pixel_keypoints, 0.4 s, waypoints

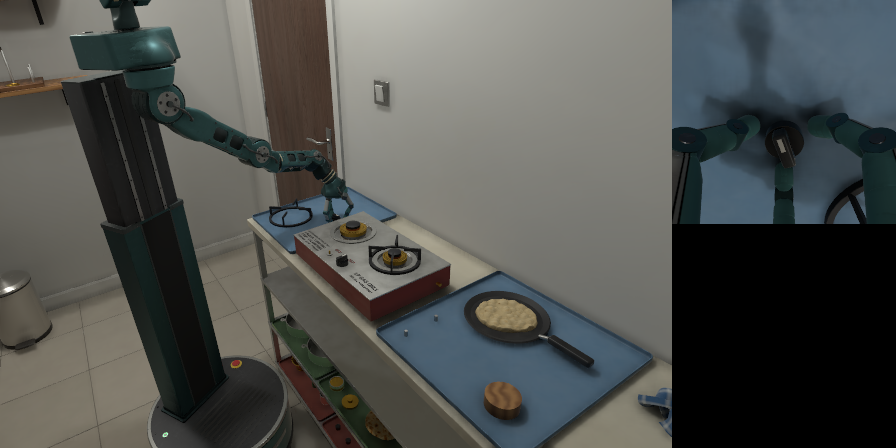R 1 -27 1735, 7 89 46, -99 2 10, 50, tips 0 -34 153, 29 17 152, -29 17 153. Base. Camera 789, -7 -89 -46

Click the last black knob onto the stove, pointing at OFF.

R497445500507488500491488500t500506500i496498500m504497500 B500500500
